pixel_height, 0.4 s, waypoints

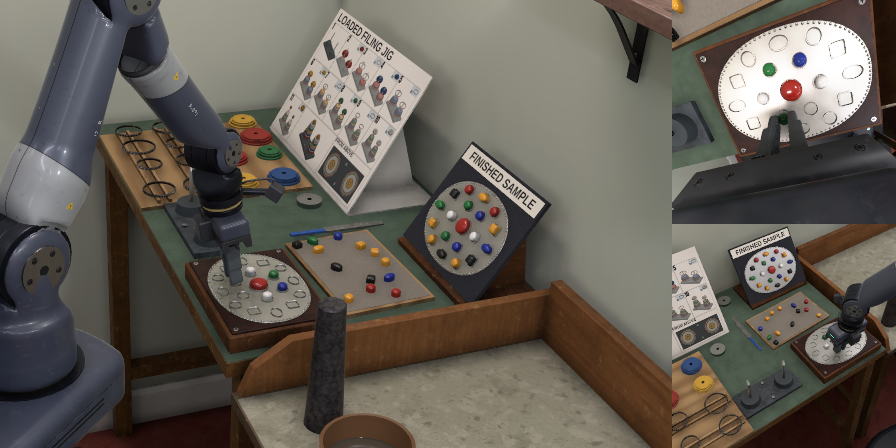R -103 914 1543, 15 99 7, 40 0 -92, 14. Camera 972, 3 47 88, 100 -7 0

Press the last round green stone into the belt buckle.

R232276049500500500486
